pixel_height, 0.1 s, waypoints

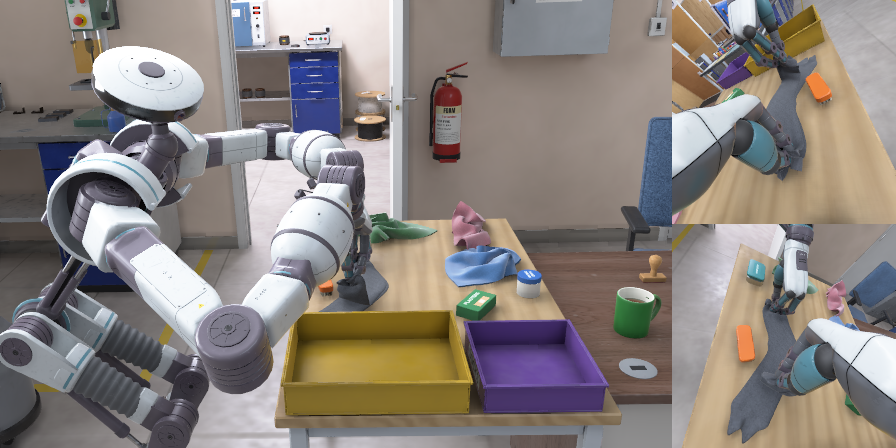R 12 670 1387, -8 98 -16, 44 18 88, 0, tips 20 50 153, 28 60 154, 6 63 155. L 28 735 1608, 0 100 0, -35 0 94, 0, tips 19 -46 153, 32 -61 154, 6 -64 154. Base. Camera 757, -1 37 93, 100 3 0

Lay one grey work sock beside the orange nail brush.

R352268083499497500500t505530488i500481492m501491495 L354257019500500500500t505471488i496517492m501507496 B500500500
